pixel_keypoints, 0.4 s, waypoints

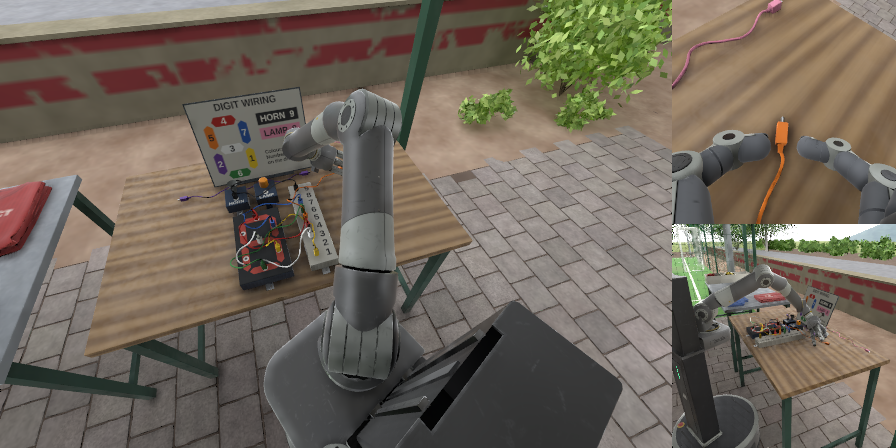R 7 -255 1089, 48 0 88, 80 40 -44, 24, tips 0 -25 158, 30 124 157, 0 23 160, -30 125 157. Base. Head -41 53. Camera 1559, 0 -60 -80

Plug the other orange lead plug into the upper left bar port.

R489406536499412532507417531t500500500m500500500r500499501 B500500500
